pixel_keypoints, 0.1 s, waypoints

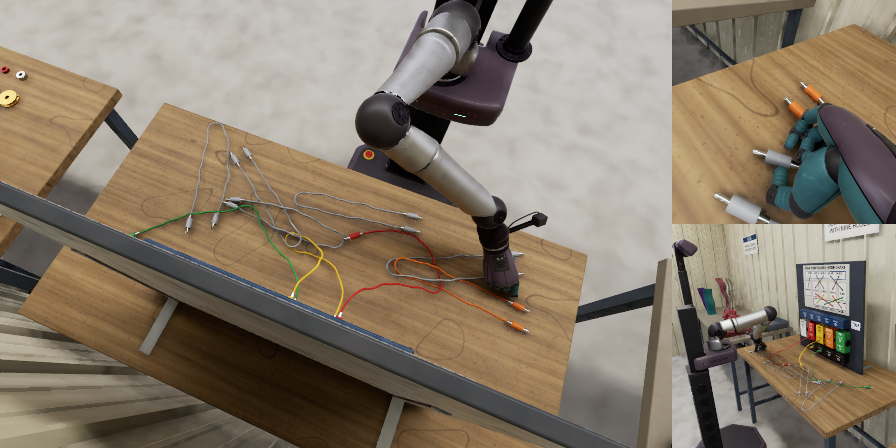R 448 140 1021, 39 31 86, 7 93 -37, 12, tips 18 28 106, 17 67 108, 6 44 74, -10 41 66, -22 39 60. Base. Camera 998, 0 -37 -93

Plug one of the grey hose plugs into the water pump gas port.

R669564500669570500672588500i499500500m500500500r500500499l500500500 B500500500
